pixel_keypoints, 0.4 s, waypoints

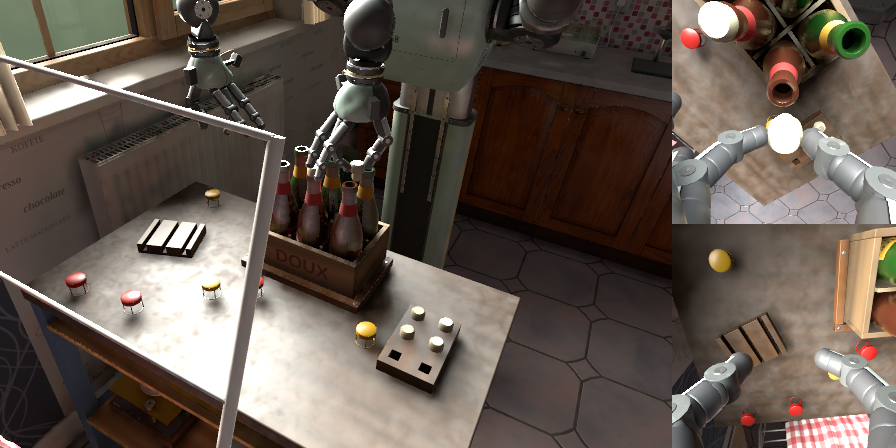R -256 -211 1037, 0 83 56, 88 26 -39, 45, tips 0 -32 145, 23 103 129, 0 31 146, -23 102 129. L 38 -109 862, -5 82 56, 95 -14 29, 22, tips 0 21 144, 23 -79 144, 0 -18 146, -23 -77 145. Base. Camera 702, 5 -82 -57

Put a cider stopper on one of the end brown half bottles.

R371266499366347501392356498t500500500i500500500m500500500r500500500 L519308522521404518507406523t500492497i500500500m500512496r500500500 B500500500
